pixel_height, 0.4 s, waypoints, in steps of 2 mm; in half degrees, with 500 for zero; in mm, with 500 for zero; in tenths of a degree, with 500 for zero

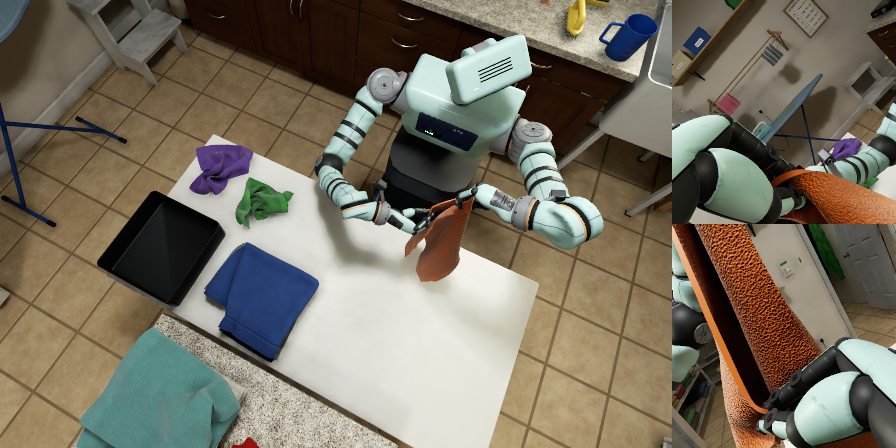R 255 910 393, 88 23 42, 43 0 -90, 0, tips 14 33 105, 18 41 105, 4 35 104. L 276 715 335, -33 92 21, 78 39 -48, 0, tips 13 -35 104, 18 -42 105, 3 -42 105. Base. Camera 2014, 1 93 37, 100 -1 0

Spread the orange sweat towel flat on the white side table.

R429214552t504538476i495474483m501490493 L464202649500500500500t505464477i496526484m502513491 B500500500
